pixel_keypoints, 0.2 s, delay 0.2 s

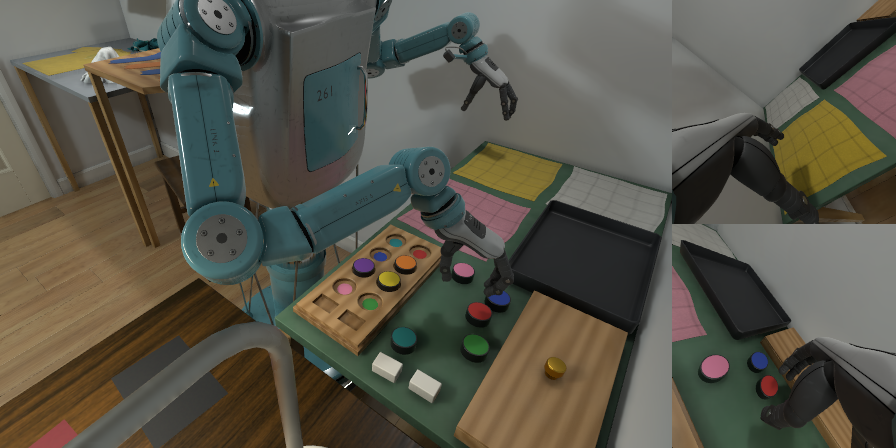R 221 92 659, 1 79 61, 94 20 -28, 52, tips 15 13 125, 21 80 125, 4 81 125. L 411 -310 1084, 0 80 60, -84 -32 43, 96, tips 15 12 123, 21 -106 124, 4 -106 125. Base. Camera 552, -1 -80 -60

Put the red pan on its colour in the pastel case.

R661532517621603517669622512t500500500i500500500m500500500 L658263500
